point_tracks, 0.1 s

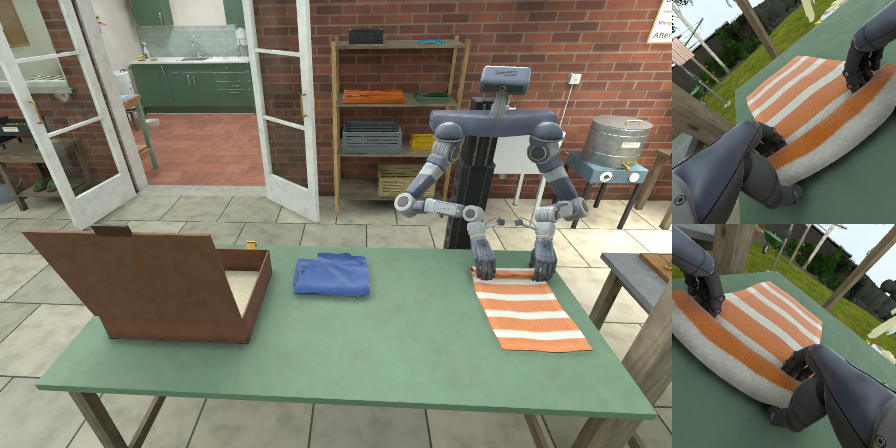R 593 192 1447, 12 88 46, 6 45 -89, 48, tips 15 14 124, 21 78 125, 4 78 125, -12 78 122, -28 80 109. L 774 195 1437, -9 88 48, 18 -45 87, 52, tips 15 -11 125, 21 -78 126, 4 -78 125, -12 -78 122, -28 -80 109. Base. Camera 1744, -2 -85 -52
0: (487.0, 245.6, 1.392)
1: (481.2, 266.6, 1.477)
2: (488.6, 276.5, 1.417)
3: (0.015, 0.014, 0.124)
4: (0.021, 0.078, 0.125)
5: (0.004, 0.078, 0.125)
6: (-0.012, 0.078, 0.122)
7: (-0.028, 0.080, 0.109)
10: (542.8, 246.7, 1.380)
11: (529.3, 267.3, 1.468)
12: (534.6, 277.9, 1.405)
13: (0.015, -0.011, 0.125)
14: (0.021, -0.078, 0.126)
15: (0.004, -0.078, 0.125)
16: (-0.012, -0.078, 0.122)
17: (-0.028, -0.080, 0.109)
base: (0.000, 0.000, 0.000)

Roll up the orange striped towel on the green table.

0: (487.4, 246.5, 1.386)
1: (481.9, 267.3, 1.471)
2: (488.1, 276.3, 1.419)
3: (0.015, 0.026, 0.123)
4: (0.021, 0.072, 0.125)
5: (0.004, 0.074, 0.125)
6: (-0.012, 0.072, 0.122)
7: (-0.028, 0.074, 0.109)
10: (543.4, 247.7, 1.374)
11: (529.7, 268.0, 1.463)
12: (534.4, 278.1, 1.407)
13: (0.015, -0.015, 0.125)
14: (0.021, -0.076, 0.126)
15: (0.004, -0.076, 0.126)
16: (-0.012, -0.076, 0.122)
17: (-0.027, -0.079, 0.109)
